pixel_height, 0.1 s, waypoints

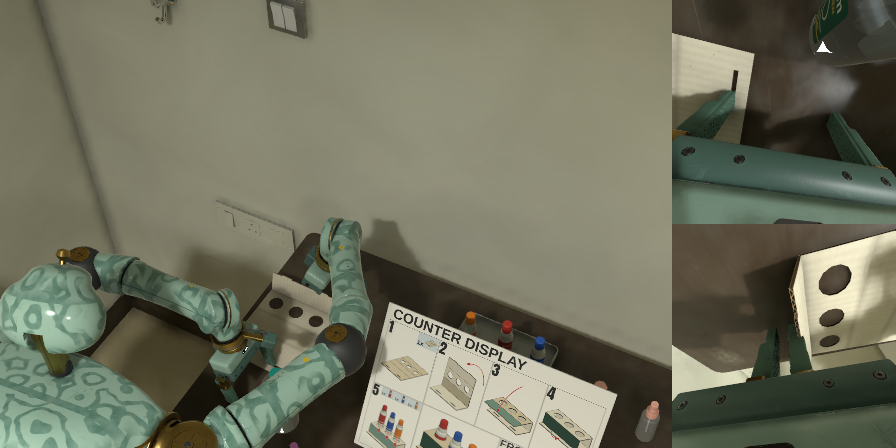R -113 1617 1329, -30 94 19, -51 1 -86, 12. L -234 1634 1101, 24 96 -12, -50 2 -87, 110. Base. Camera 1650, -3 73 68, 100 4 0

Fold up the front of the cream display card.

R313292022498499500501 L253385004495500503500 B500500500
